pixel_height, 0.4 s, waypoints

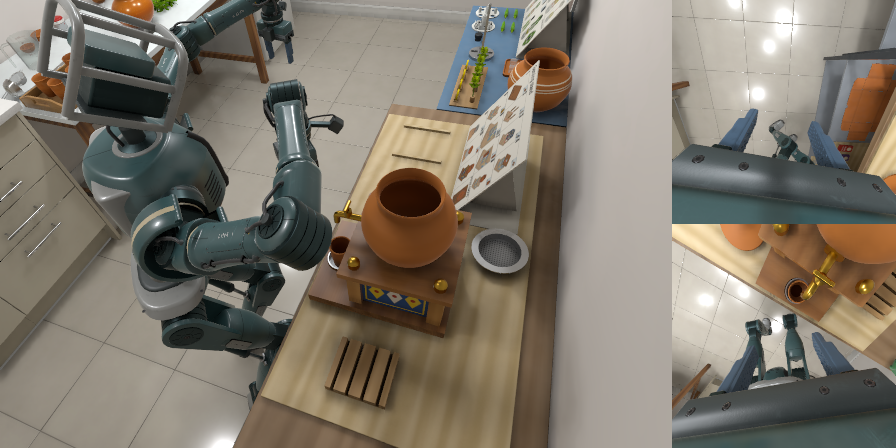R -130 647 654, 0 100 1, 39 1 -92, 74. L -258 737 1342, 0 100 0, 86 0 -51, 70. Base. Camera 955, -7 78 63, 100 9 0

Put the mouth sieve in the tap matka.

R303179308 L280056219 B502508434
